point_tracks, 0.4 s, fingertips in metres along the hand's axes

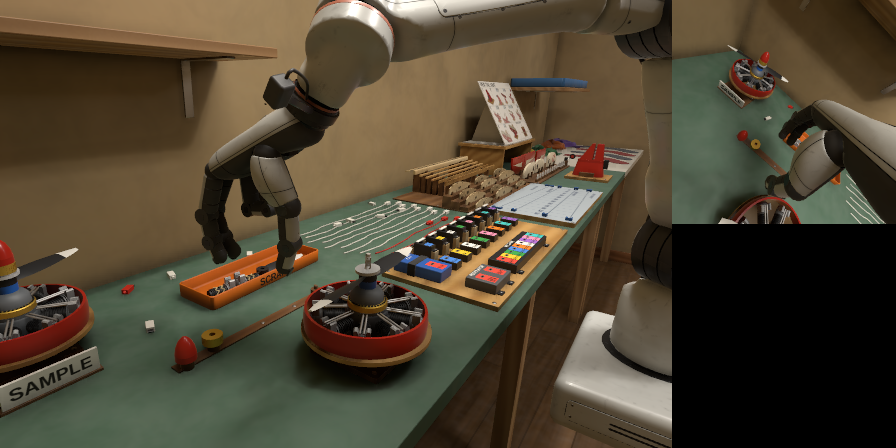R -107 38 561, 1 95 30, -88 -14 46, 74, tips 22 19 177, 33 116 178, 9 113 178, -14 57 94, -30 55 84. Base. Camera 334, 1 -96 -29
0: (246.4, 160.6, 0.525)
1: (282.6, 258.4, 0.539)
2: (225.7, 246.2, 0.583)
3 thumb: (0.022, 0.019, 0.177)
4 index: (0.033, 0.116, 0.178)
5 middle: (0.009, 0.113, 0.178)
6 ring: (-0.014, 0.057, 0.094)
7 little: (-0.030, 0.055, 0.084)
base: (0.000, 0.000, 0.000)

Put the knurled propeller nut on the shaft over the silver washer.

0: (205.9, 212.0, 0.544)
1: (233.2, 301.9, 0.568)
2: (194.9, 293.0, 0.592)
3 thumb: (0.022, 0.034, 0.177)
4 index: (0.033, 0.097, 0.178)
5 middle: (0.009, 0.100, 0.178)
6 ring: (-0.014, 0.058, 0.093)
